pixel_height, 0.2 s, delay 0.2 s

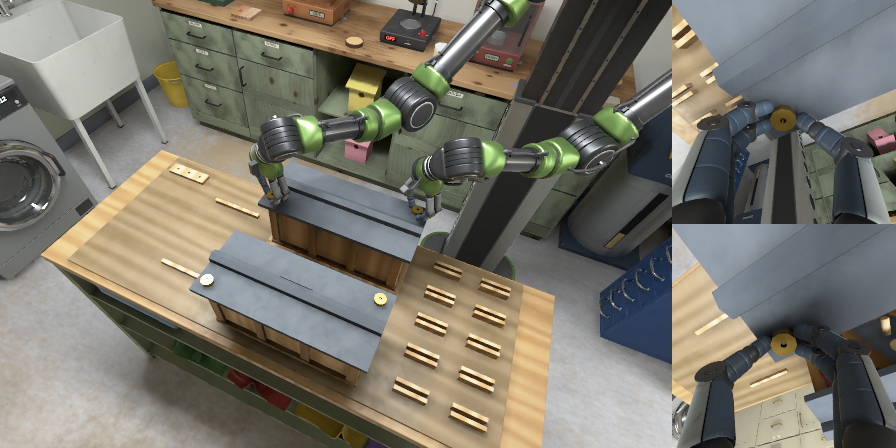R -138 720 663, 1 100 -1, 67 -1 -74, 23, tips 0 -22 144, 12 19 146, -12 18 146. L 239 719 626, 1 100 -1, -53 1 85, 23, tips 0 21 144, 12 -19 146, -12 -19 146. Base. Camera 936, 3 78 62, 100 -4 0

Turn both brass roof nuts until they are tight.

R271194216500391501499t500500500i500500500m500500500 L416208218500391501501t500501500i500501500m500501500 B500500500
